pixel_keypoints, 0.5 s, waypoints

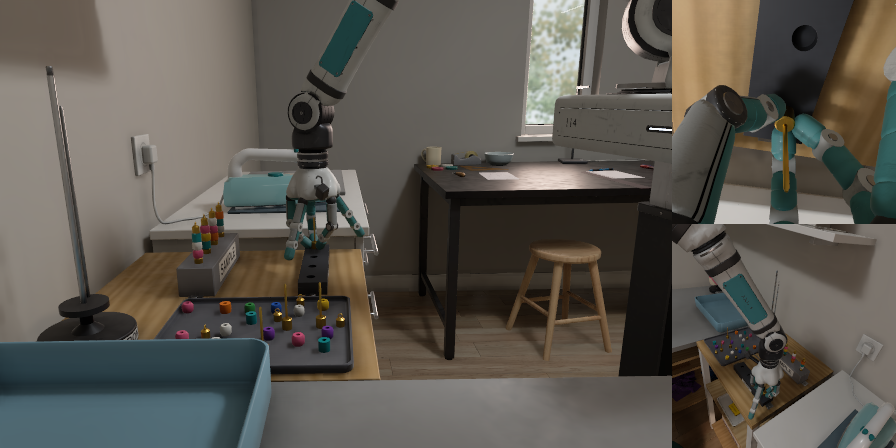R -41 35 1011, 2 97 24, -74 -15 66, 10, tips 0 -12 146, 100 -32 140, 8 11 146, -8 11 146, -100 -32 140. Base. Camera 313, -2 -97 -24

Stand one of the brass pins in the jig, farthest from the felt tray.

R477435500485527498472522502t500497499i500500500m502503499r498503499l500500500 B500500500
